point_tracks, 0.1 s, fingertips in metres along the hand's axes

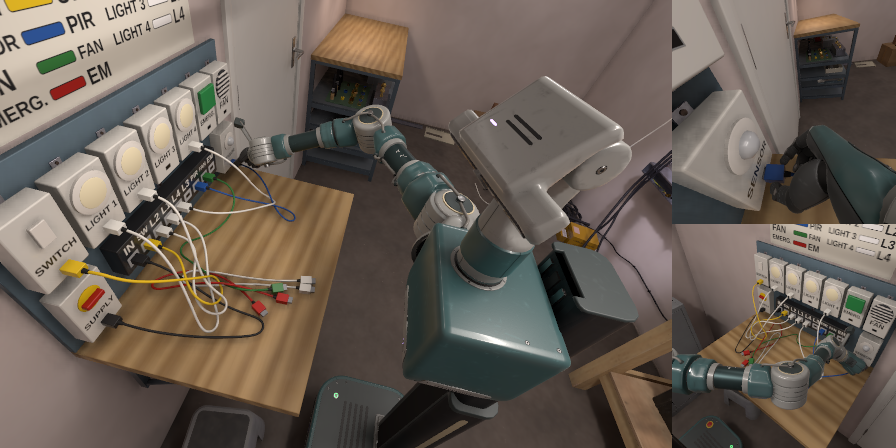R -336 -215 1090, -78 32 54, 32 -54 78, 14, tips 14 26 124, 15 68 125, 7 43 74, -10 41 65, -22 39 59. Base. Camera 738, 15 -69 -71
0: (260.4, 145.0, 1.026)
1: (234.9, 162.7, 1.077)
2: (240.4, 158.9, 1.104)
3 thumb: (0.014, 0.026, 0.124)
4 index: (0.015, 0.068, 0.125)
5 middle: (0.007, 0.043, 0.074)
6 ring: (-0.010, 0.041, 0.065)
7 little: (-0.022, 0.039, 0.059)
base: (0.000, 0.000, 0.000)

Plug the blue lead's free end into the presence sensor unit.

0: (261.8, 145.7, 1.027)
1: (236.3, 163.4, 1.078)
2: (241.5, 159.2, 1.104)
5 middle: (0.007, 0.044, 0.074)
6 ring: (-0.010, 0.040, 0.065)
7 little: (-0.021, 0.039, 0.059)
